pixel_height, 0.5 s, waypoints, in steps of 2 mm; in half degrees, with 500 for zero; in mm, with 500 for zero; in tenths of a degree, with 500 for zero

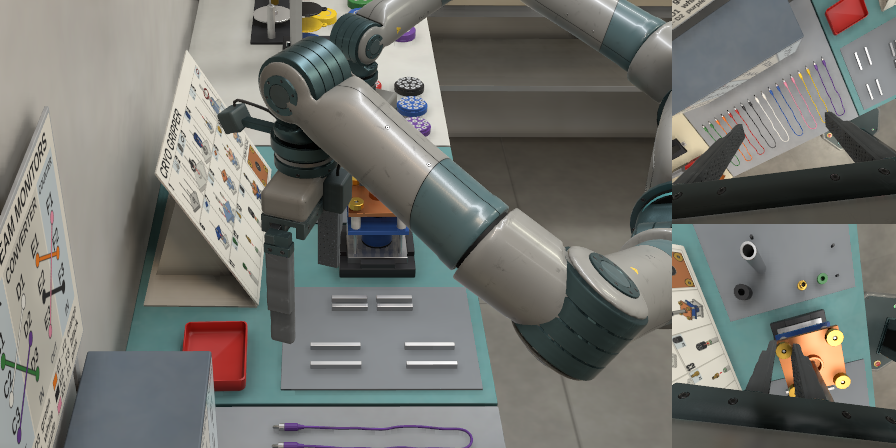R 44 1054 1636, 1 100 0, 92 -1 -39, 24. L -24 767 955, 0 100 0, 34 0 94, 128. Base. Camera 1979, 1 58 82, 100 -1 0

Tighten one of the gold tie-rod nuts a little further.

R354170467500501500510 L306290606 B500500500
